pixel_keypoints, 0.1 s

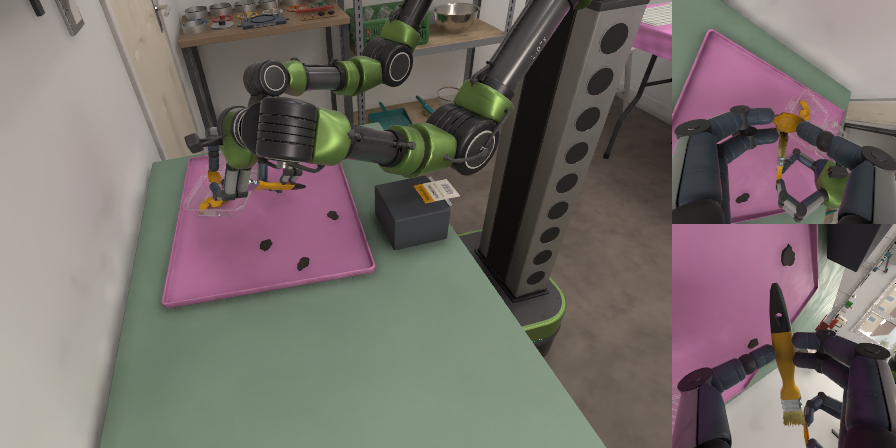R -103 -73 870, 39 87 -30, 63 -49 -60, 15, tips 0 -17 129, 12 16 130, -12 15 130. L -205 -75 732, -51 48 72, -39 -87 30, 19, tips 0 21 129, 12 -18 130, -12 -12 131. Base. Camera 1411, -7 -76 -64

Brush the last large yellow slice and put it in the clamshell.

R430374505448449500453441511t500511495i500489494m500490495 L404367500377425497382442503t500498500i500501500m500504497 B500500500
